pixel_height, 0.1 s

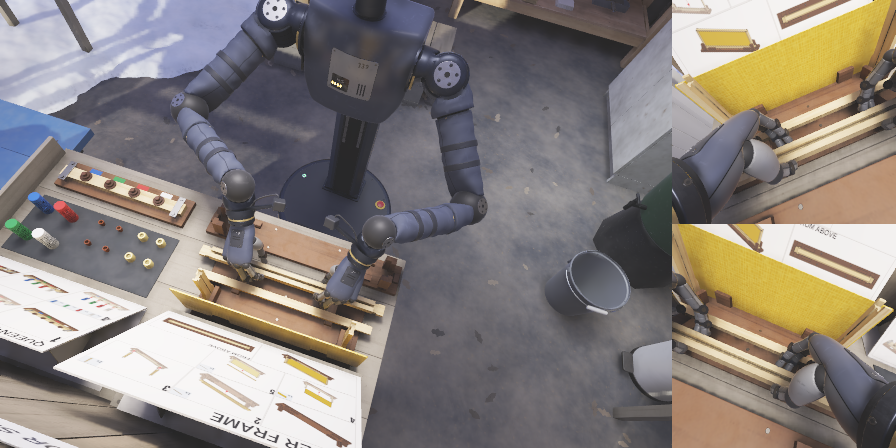R -96 903 343, 33 94 -10, -30 0 -95, 25, tips 15 25 125, 24 65 126, 6 64 126, -10 40 66, -21 39 60. L 59 903 293, -33 94 10, 30 0 95, 24, tips 15 -25 125, 24 -64 126, 7 -64 126, -10 -40 66, -21 -39 60. Base. Camera 938, 9 88 47, 99 -10 0

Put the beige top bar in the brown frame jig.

R259267035500500500483t501518495i499491497m500494497r500500497l500500498 L322289034500500500483t501482495i499509497m499506497r500499498l500500498
